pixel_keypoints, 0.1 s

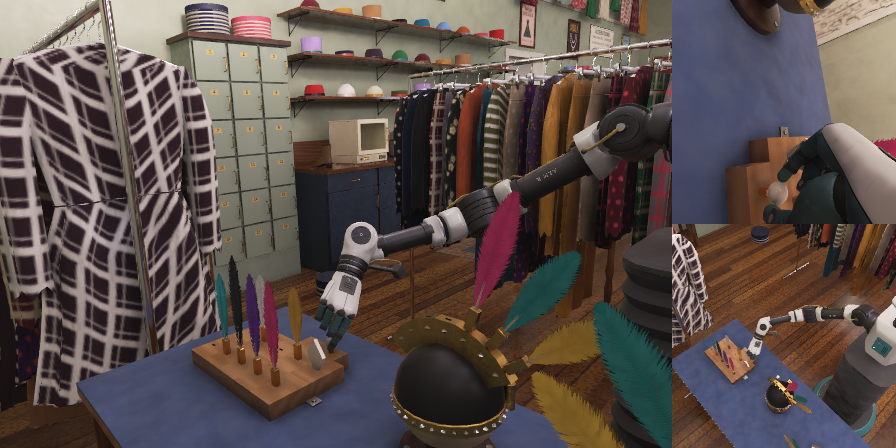R -8 243 974, -37 90 22, -4 22 -98, 13, tips 15 27 124, 15 67 126, 6 43 74, -10 40 66, -22 39 60. Base. Camera 506, -5 -98 -21

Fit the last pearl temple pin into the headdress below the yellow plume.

R517597500496666497495675503t500504500i500495500m500501500r500501499l501500499 B500500500
